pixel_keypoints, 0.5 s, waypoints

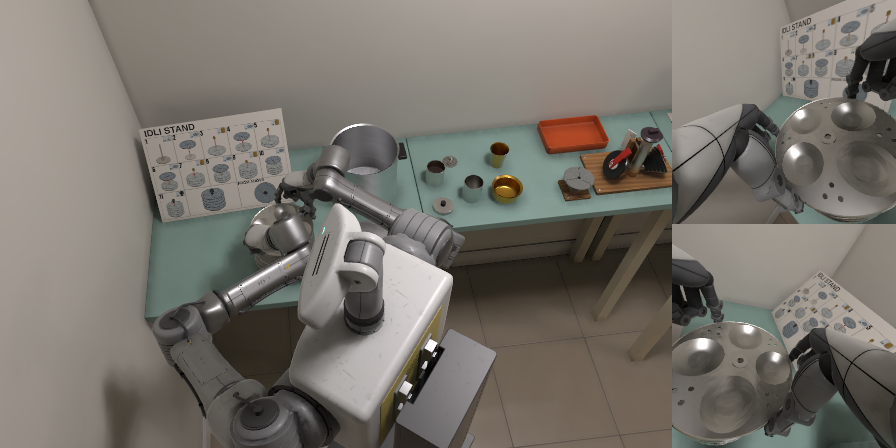R -116 -41 1763, -4 70 72, -87 -38 32, 65, tips 10 -4 134, 13 106 134, 7 47 75, -11 45 67. L -180 66 1691, 11 45 89, 92 29 -26, 66, tips 10 5 133, 15 -107 135, 7 -47 76, -11 -44 68. Base. Camera 1564, -5 -59 -81

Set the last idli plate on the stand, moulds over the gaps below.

R456432502467486503446472500t502504501i502496501m500500500r500499501 L423507502444542503421530501t498496501i501503501m500500500r500500500 B500500500
